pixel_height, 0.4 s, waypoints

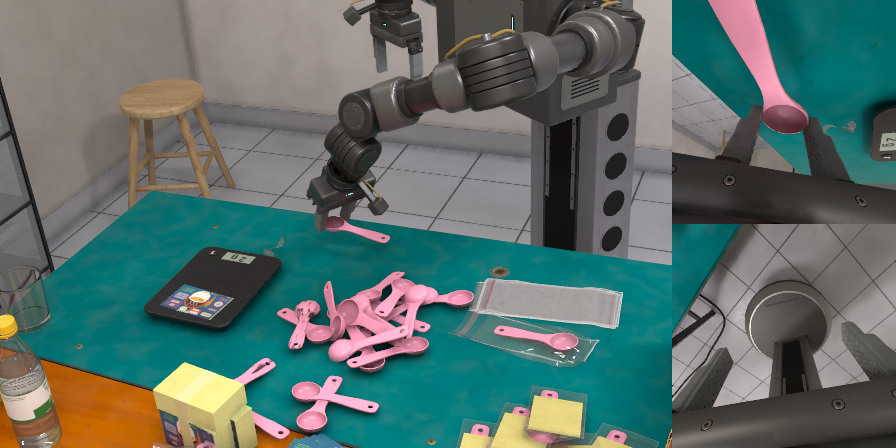R 53 720 1786, 0 100 0, -51 0 86, 110. L -91 900 1562, -25 88 40, -86 -1 -52, 43. Camera 962, -5 50 86, 100 9 0

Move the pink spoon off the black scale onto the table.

R398073242 L350227029500532499498
